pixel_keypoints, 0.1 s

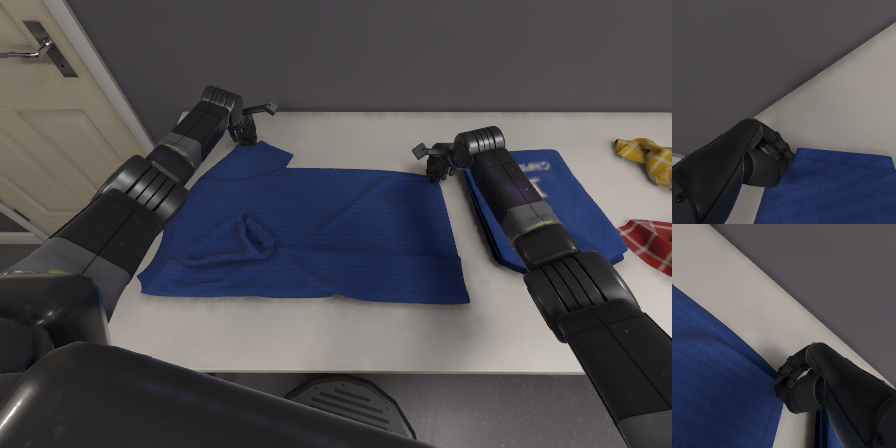R 253 -119 800, 0 57 82, 1 -82 57, 0, tips 18 43 122, 23 57 125, 4 56 125, -12 51 122, -28 53 109. L -242 -230 881, 0 56 83, 14 82 -55, 0, tips 15 -51 119, 23 -55 124, 4 -54 123, -12 -53 122, -27 -55 109. Base. Head 15 54. Camera 1425, 0 -57 -82

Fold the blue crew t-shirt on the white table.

R610376500597435500595426500t502525487i497483493m500492496r500500500l500500500 L404324499415382499415375499t503484491i498514494m500503498r500501500l500499500 B500500500 E500500
